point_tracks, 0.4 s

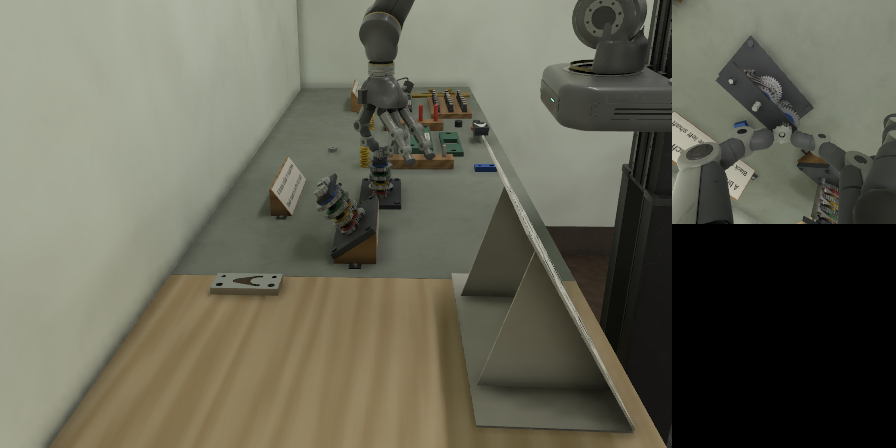R 105 -169 1509, 2 92 38, 64 28 -72, 19, tips 0 -25 159, 30 125 157, 0 18 161, -30 125 157. Base. Camera 552, -3 -92 -38
0: (380.1, 99.1, 1.463)
1: (374.2, 148.7, 1.523)
2: (385.8, 152.1, 1.495)
3: (0.000, -0.025, 0.159)
4: (0.030, 0.125, 0.157)
5: (0.000, 0.018, 0.161)
6: (-0.030, 0.125, 0.157)
base: (0.000, 0.000, 0.000)

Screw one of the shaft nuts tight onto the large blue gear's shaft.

0: (379.4, 99.3, 1.464)
1: (378.5, 149.1, 1.521)
2: (380.0, 152.0, 1.498)
3: (0.000, -0.005, 0.149)
4: (0.030, 0.113, 0.166)
5: (0.000, -0.007, 0.144)
6: (-0.030, 0.113, 0.166)
